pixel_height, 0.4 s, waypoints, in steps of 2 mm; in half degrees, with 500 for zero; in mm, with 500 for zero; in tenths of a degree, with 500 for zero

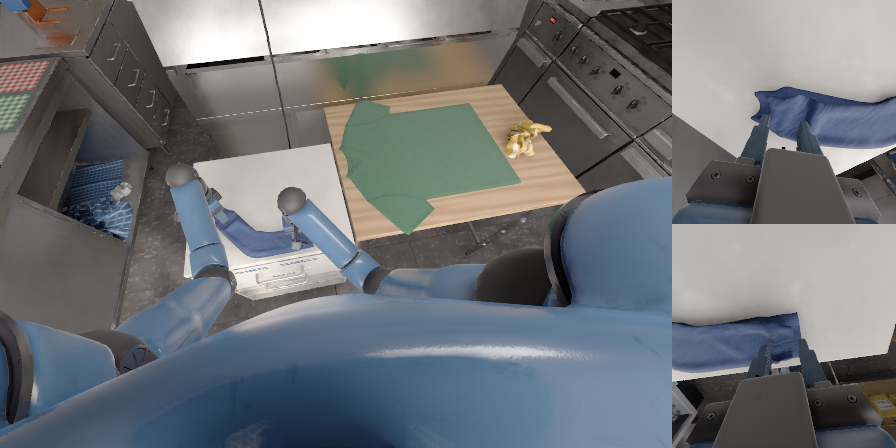R -115 742 316, 0 100 0, 98 0 22, 40. L -422 742 391, 1 100 0, 77 -1 -64, 40. Base. Camera 1634, 0 90 43, 100 0 0

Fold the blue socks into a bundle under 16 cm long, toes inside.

R319229457507534508500 L215199489522476505521 B500500500
